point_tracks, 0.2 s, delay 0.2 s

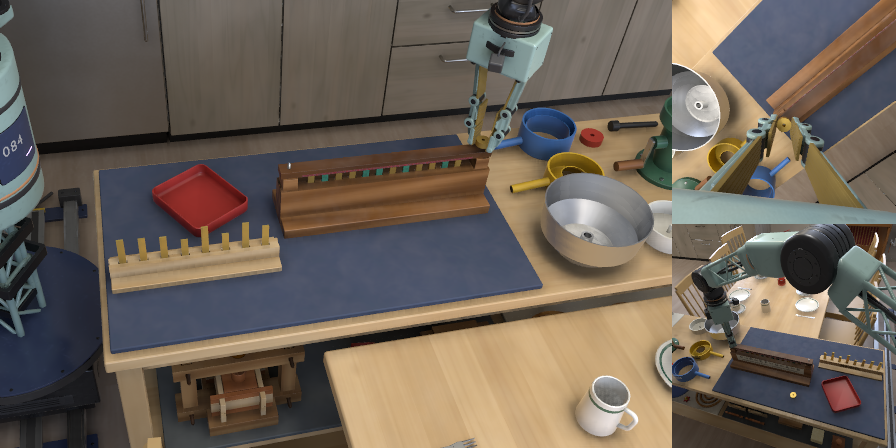R 287 -172 1522, -8 71 70, -83 -43 35, 27. Base. Camera 1081, 8 -72 -69
0: (497.6, 81.6, 1.439)
1: (494.8, 138.5, 1.514)
2: (473.2, 129.0, 1.531)
base: (0.000, 0.000, 0.000)

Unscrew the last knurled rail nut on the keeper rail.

0: (497.6, 81.6, 1.439)
1: (489.1, 134.0, 1.523)
2: (479.0, 134.1, 1.521)
